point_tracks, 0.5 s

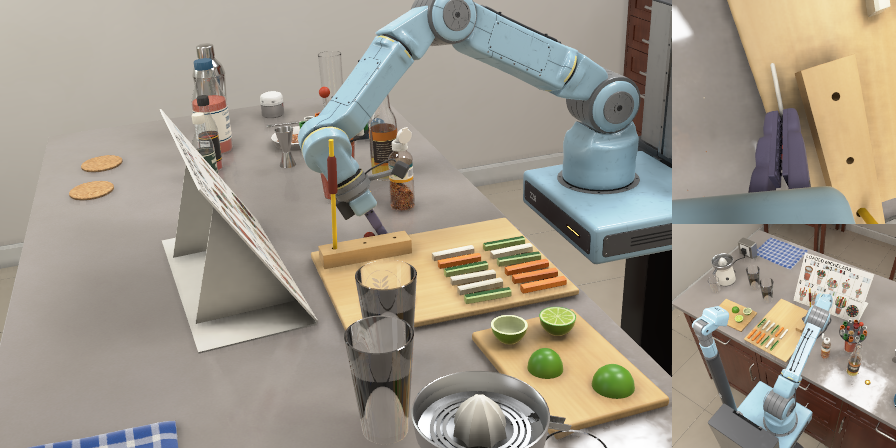R 83 15 1530, 53 80 26, 11 24 -96, 3. Base. Camera 714, -8 -90 -43
0: (345.7, 177.2, 1.498)
1: (379.8, 229.6, 1.540)
2: (381.8, 232.7, 1.519)
base: (0.000, 0.000, 0.000)

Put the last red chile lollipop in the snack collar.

0: (342.1, 155.9, 1.490)
1: (372.7, 210.8, 1.535)
2: (373.9, 214.0, 1.516)
